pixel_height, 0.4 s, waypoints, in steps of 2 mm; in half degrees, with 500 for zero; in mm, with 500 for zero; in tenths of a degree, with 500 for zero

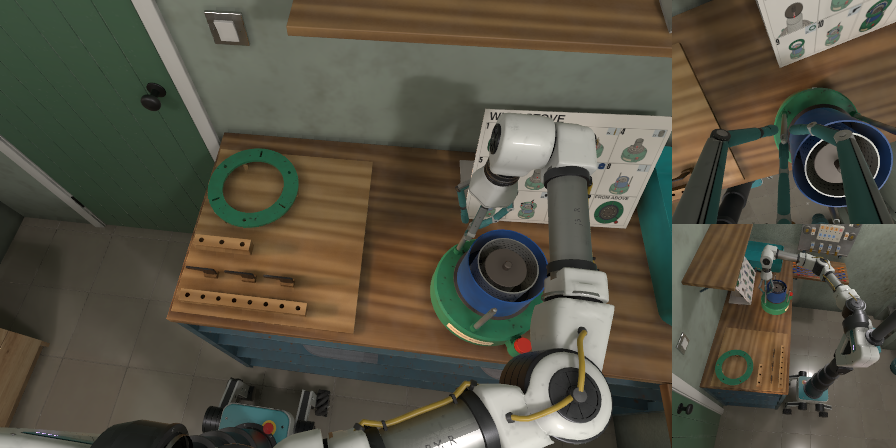R 256 820 401, 0 100 0, 56 0 -83, 20, tips 0 -17 200, 14 8 199, -14 8 199. Base. Camera 1893, -4 89 45, 100 4 0

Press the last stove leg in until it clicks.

R472221543500500500501t500500500i500501501m500500500 B500500500
